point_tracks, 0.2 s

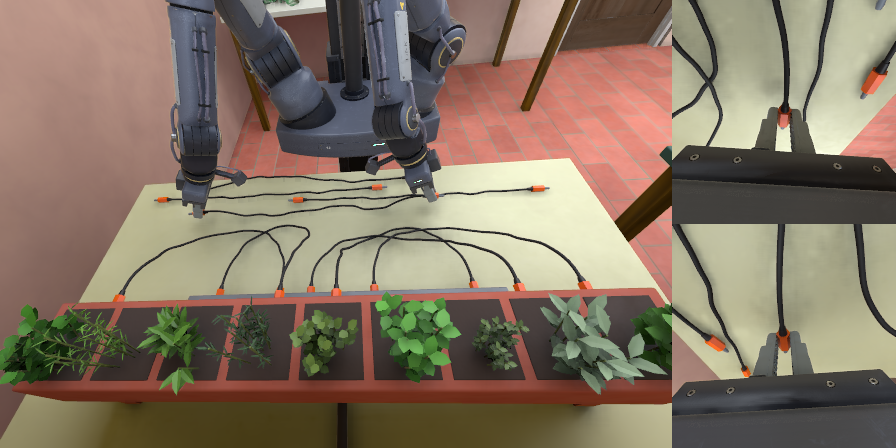R -343 -35 758, -33 60 73, 6 78 -62, 14. L 225 -72 717, 51 55 66, 7 -79 61, 14. Base. Camera 583, -10 -61 -78
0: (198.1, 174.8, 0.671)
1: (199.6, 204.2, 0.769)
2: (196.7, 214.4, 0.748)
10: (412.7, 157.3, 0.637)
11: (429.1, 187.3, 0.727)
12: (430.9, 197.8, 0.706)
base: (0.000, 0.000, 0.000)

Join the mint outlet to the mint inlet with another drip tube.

0: (193.8, 157.8, 0.638)
1: (194.3, 195.2, 0.727)
2: (193.6, 201.1, 0.715)
10: (410.7, 140.0, 0.605)
11: (429.4, 178.1, 0.686)
12: (429.1, 184.4, 0.674)
